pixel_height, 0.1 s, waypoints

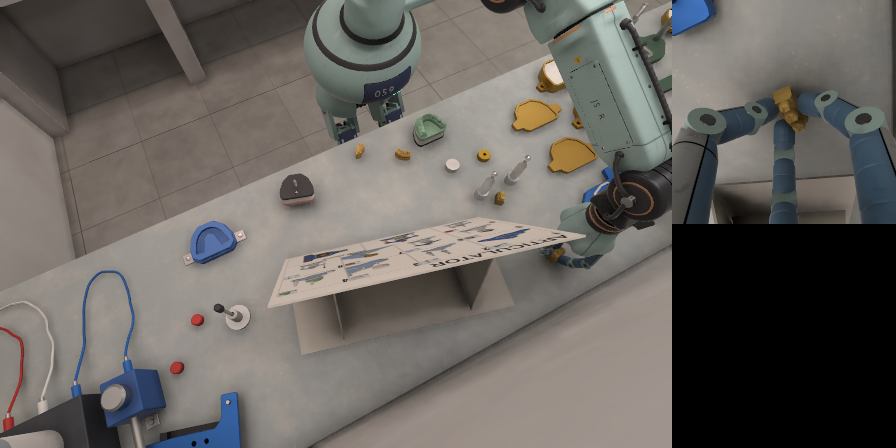R 405 681 234, 1 100 -1, -41 0 -91, 15, tips 0 -13 146, 18 10 148, -11 6 147. Base. Camera 706, -4 91 40, 100 5 0

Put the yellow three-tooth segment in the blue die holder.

R560246046500500500486t500504498i487492494m508501497 B500500500
